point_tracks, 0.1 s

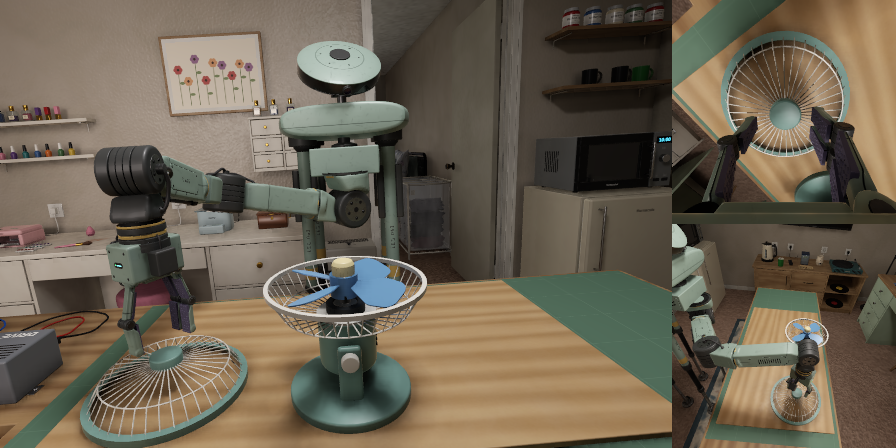R -269 166 554, 6 98 21, 49 -21 85, 67. Base. Camera 366, -6 -98 -21
0: (146.3, 256.1, 0.529)
1: (132.1, 345.1, 0.516)
2: (183.5, 318.7, 0.591)
base: (0.000, 0.000, 0.000)

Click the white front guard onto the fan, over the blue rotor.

0: (149.0, 270.3, 0.534)
1: (135.1, 358.8, 0.522)
2: (185.7, 330.9, 0.596)
